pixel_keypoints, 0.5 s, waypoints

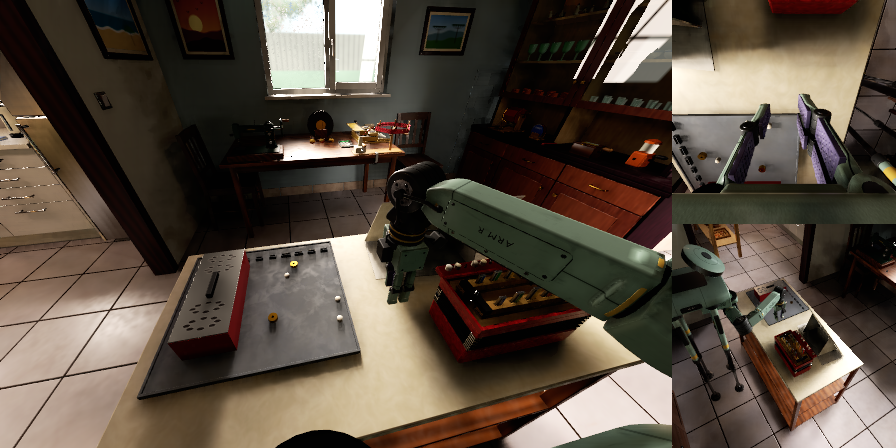R 129 141 498, 1 82 58, 18 57 -80, 35. Base. Camera 572, 0 -82 -58

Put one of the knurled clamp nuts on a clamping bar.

R475554583477593570480622577 B500500500
